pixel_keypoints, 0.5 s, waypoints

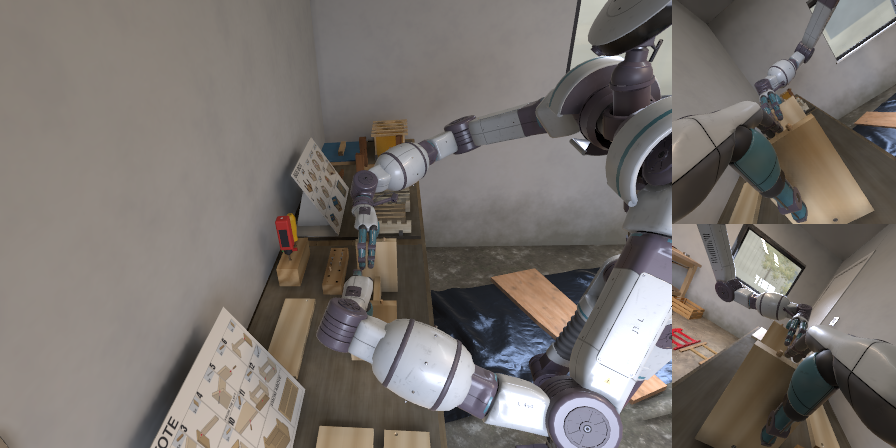R 99 105 1282, 3 100 3, -15 3 -99, 119, tips 22 -14 152, 30 128 154, 6 130 155. L 71 217 1096, 14 53 84, -7 85 -53, 119, tips 21 14 152, 30 -130 154, 6 -131 155. Base. Camera 1704, -9 -87 -49

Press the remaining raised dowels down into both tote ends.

R531494503535551502532559503t500500500i500502500m500500500 L523602503527669505528595501t500500500i499500500m500501499 B500500500
